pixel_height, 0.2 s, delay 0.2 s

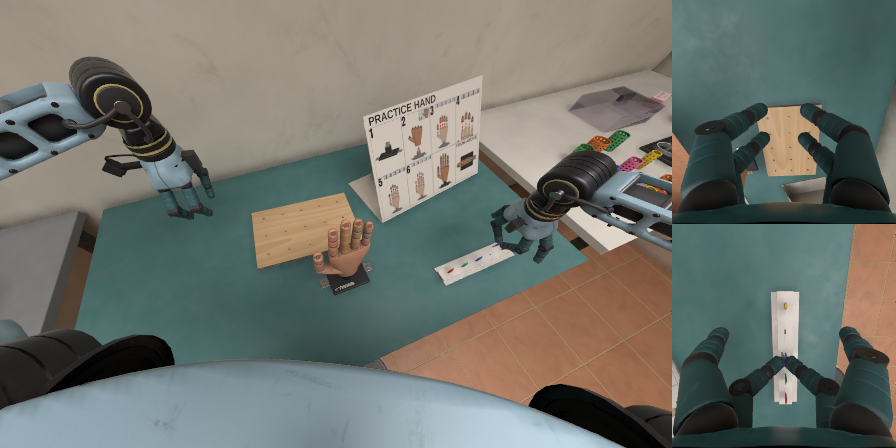R 413 465 268, 21 97 9, 37 0 -93, 112, tips 19 -65 131, 19 66 131, -19 8 131, -19 -7 130. L -287 367 297, 0 100 0, -21 0 98, 33, tips 19 24 131, 19 -25 131, -19 -24 131, -19 24 131. Base. Camera 567, 0 83 55, 100 0 0

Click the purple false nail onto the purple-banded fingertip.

R485227185499500500500t500500500i500500500m500489495r500511495 L198202200500500500499i500500500m500500500r500500500 B500500500
